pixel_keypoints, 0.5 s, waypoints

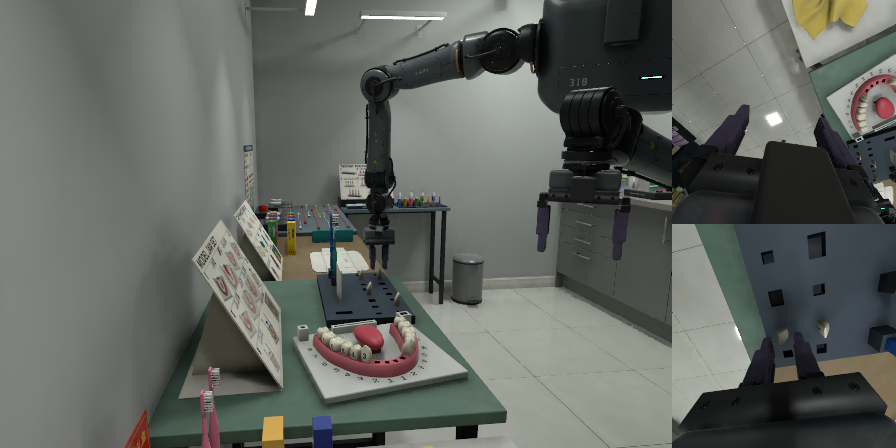R 140 134 1468, 1 98 19, -99 3 -10, 29. L 386 37 713, 1 98 18, -86 -9 50, 94. Base. Camera 467, -1 -98 -18

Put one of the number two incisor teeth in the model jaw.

R542517503545570502538570504 L746420500 B500500500
